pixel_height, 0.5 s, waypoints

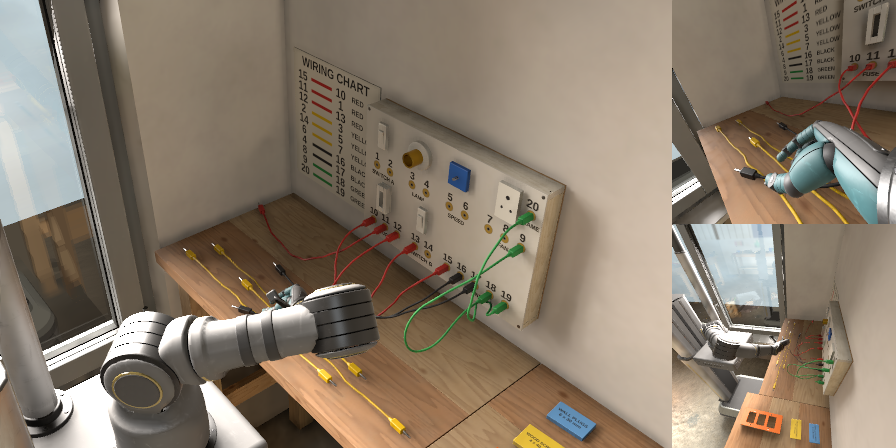R -128 947 1086, -74 59 34, 41 0 91, 10, tips 12 23 105, 13 56 106, 5 36 62. Base. Camera 993, 0 57 82, 100 0 0

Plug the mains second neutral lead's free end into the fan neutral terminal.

R251301039500501500501t500500500i499500500m500500500 B500500500
